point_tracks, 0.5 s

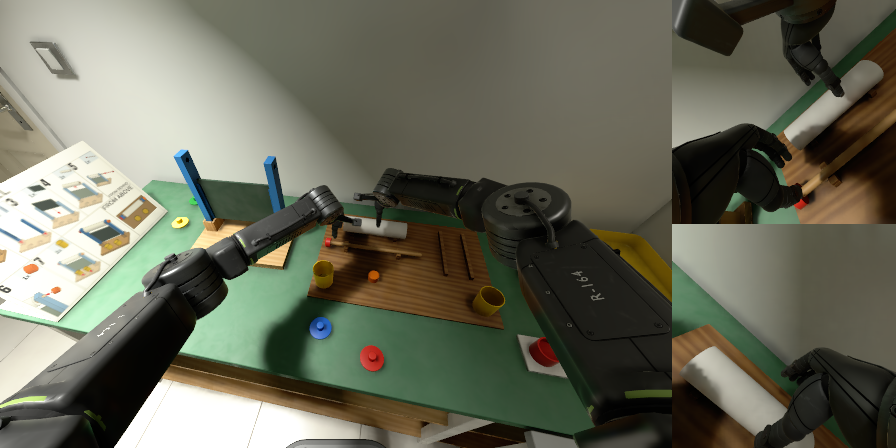R 135 -30 785, 0 71 70, 18 -69 70, 70, tips 12 -3 105, 17 79 107, 3 81 105, -11 82 102, -23 81 89. L 2 18 746, 0 71 71, -18 70 -70, 29, tips 12 -19 104, 20 -61 105, 5 -61 105, -8 -34 56, -18 -33 50. Base. Head 0 45. Camera 625, 0 -70 -71
0: (383.5, 181.5, 0.700)
1: (377.3, 223.4, 0.753)
2: (379.1, 204.0, 0.816)
3: (0.012, -0.003, 0.105)
4: (0.017, 0.079, 0.107)
5: (0.003, 0.081, 0.105)
6: (-0.011, 0.082, 0.102)
7: (-0.023, 0.081, 0.089)
10: (335.6, 197.4, 0.661)
11: (334.1, 235.1, 0.728)
12: (337.0, 223.1, 0.763)
13: (0.012, -0.019, 0.104)
14: (0.020, -0.061, 0.105)
15: (0.005, -0.061, 0.105)
16: (-0.008, -0.034, 0.056)
17: (-0.018, -0.033, 0.050)
base: (0.000, 0.000, 0.000)
head: (0.001, 0.784)

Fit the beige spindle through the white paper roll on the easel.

0: (382.9, 183.5, 0.704)
1: (376.9, 225.0, 0.758)
2: (378.6, 205.6, 0.821)
3: (0.012, -0.002, 0.104)
4: (0.018, 0.082, 0.105)
5: (0.003, 0.082, 0.105)
7: (-0.024, 0.082, 0.089)
10: (335.2, 201.3, 0.669)
11: (333.7, 238.1, 0.737)
12: (336.6, 226.1, 0.772)
13: (0.012, -0.018, 0.104)
14: (0.020, -0.061, 0.106)
head: (-0.001, 0.785)
